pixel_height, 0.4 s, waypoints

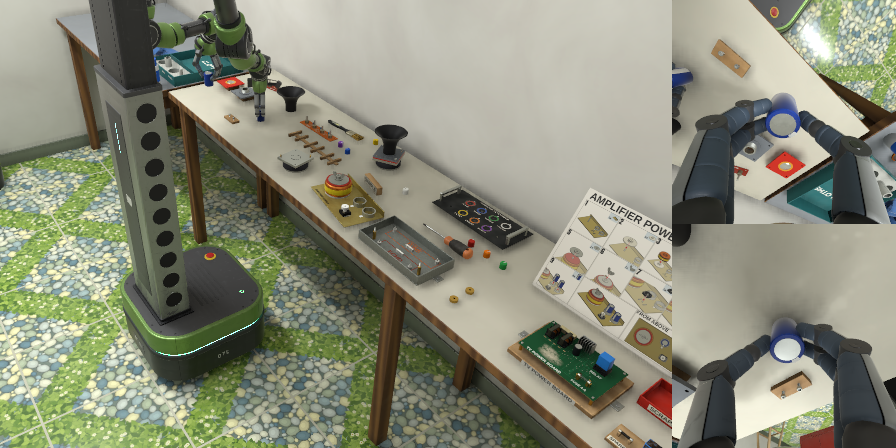R -255 1060 2250, 0 100 0, 7 0 -100, 25, tips 0 -20 144, 12 21 146, -12 22 147. L -462 946 2310, 0 100 0, -96 0 29, 26, tips 0 22 145, 12 -21 146, -12 -21 146. Base. Camera 1101, 2 58 82, 100 -4 0

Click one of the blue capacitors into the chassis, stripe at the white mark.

R259095106500500500485t500535480i500471486m500467485 L207074155500500500485t500486496i500512496m500513495 B500500500
